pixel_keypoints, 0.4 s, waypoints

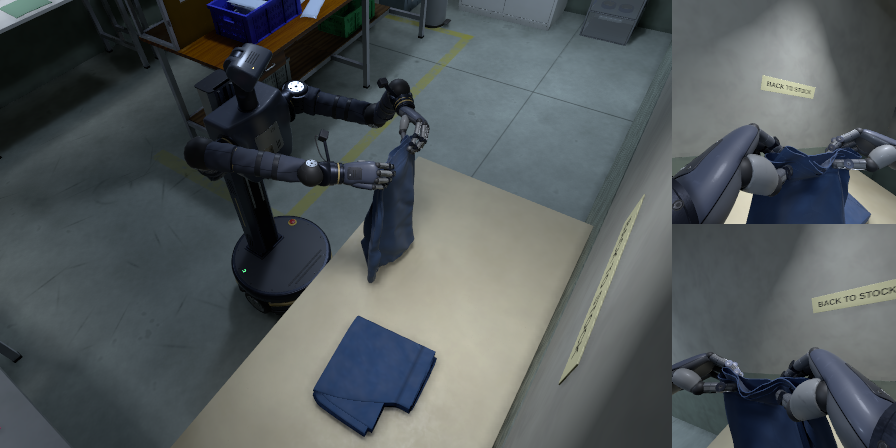R 144 -157 1257, 70 -10 70, 71 13 -69, 1, tips 14 44 122, 20 60 126, 3 58 125, -12 53 122, -27 55 109. L 209 -226 1309, -27 96 -8, -71 -14 69, 0, tips 16 -44 122, 20 -60 126, 4 -58 125, -12 -53 122, -28 -54 109. Base. Camera 2147, -7 -63 -77

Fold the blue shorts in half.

R530420484556419484560419489t504524488i500481492m501492496r500500500l500500500 L589329485574386486581387486t503475487i500520492m501508496r500500500l500499500 B500500500
